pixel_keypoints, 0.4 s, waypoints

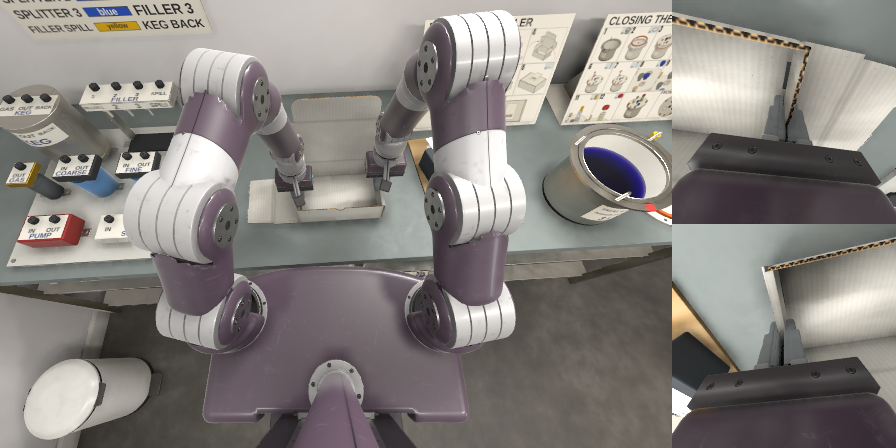R 123 -110 796, 0 42 91, -100 5 -2, 9. L -108 -79 833, 0 40 92, -100 6 -2, 6. Base. Head 0 66. Camera 744, 0 -41 -91

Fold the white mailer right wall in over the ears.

R549400501546440501539441501 L457423500452459500473457501
